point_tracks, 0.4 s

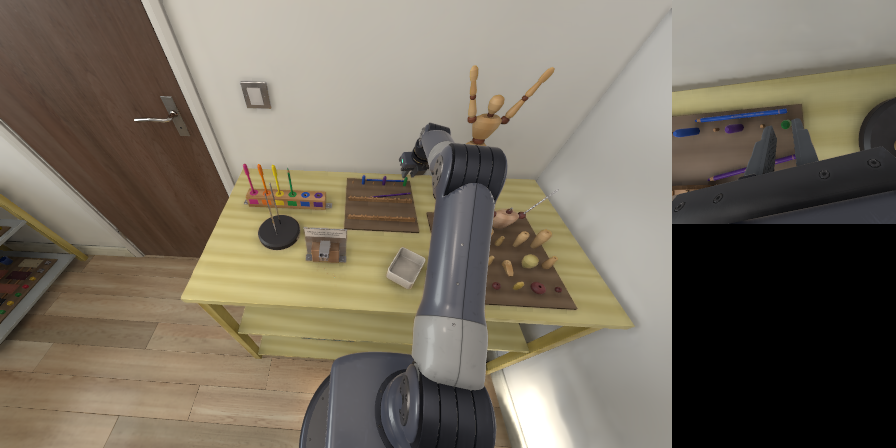R 267 -184 927, -5 27 96, 99 -9 8, 22. Base. Head 4 50. Camera 662, 0 -64 -77
0: (419.8, 156.0, 0.811)
1: (401.9, 173.5, 0.925)
2: (413.0, 172.7, 0.928)
base: (0.000, 0.000, 0.000)
head: (0.070, 0.871)

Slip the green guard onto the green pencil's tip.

0: (417.3, 160.5, 0.830)
1: (400.4, 176.7, 0.944)
2: (411.3, 175.8, 0.947)
head: (0.070, 0.868)
